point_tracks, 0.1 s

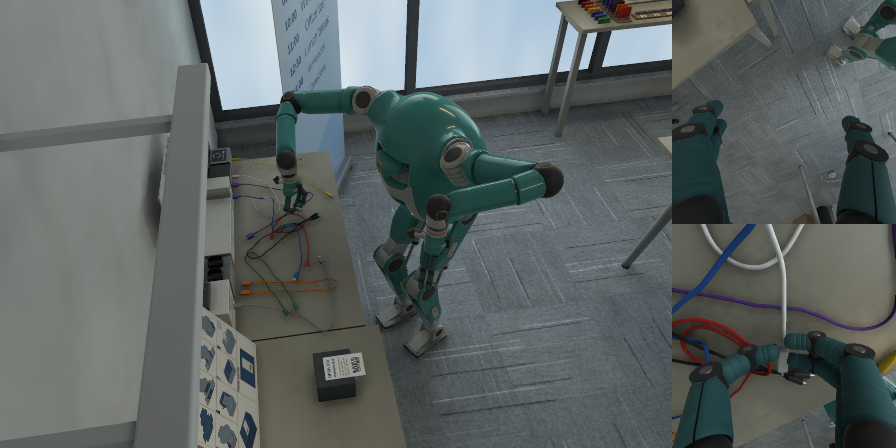R -150 -57 2305, 11 73 68, 52 -62 59, 5, tips 0 -13 129, 12 8 130, -12 10 131. L 283 128 1762, 4 73 68, 42 -63 65, 126, tips 0 75 145, 12 -74 147, -12 -74 147. Base. Camera 2312, -5 -73 -69
0: (290.6, 183.9, 2.224)
1: (293.9, 210.1, 2.297)
2: (297.5, 206.2, 2.312)
3: (0.000, -0.013, 0.129)
4: (0.012, 0.008, 0.130)
5: (-0.012, 0.010, 0.131)
10: (434.9, 237.3, 1.681)
11: (439.7, 250.2, 1.810)
12: (424.0, 284.2, 1.714)
13: (0.000, 0.075, 0.145)
14: (0.012, -0.074, 0.147)
15: (-0.012, -0.074, 0.147)
base: (0.000, 0.000, 0.000)

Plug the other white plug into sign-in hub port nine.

0: (293.1, 185.6, 2.236)
1: (297.2, 211.0, 2.312)
2: (299.3, 207.6, 2.325)
3: (0.000, -0.005, 0.125)
4: (0.012, 0.003, 0.127)
5: (-0.012, 0.003, 0.127)
10: (434.9, 237.4, 1.681)
11: (439.7, 250.3, 1.810)
12: (424.0, 284.3, 1.715)
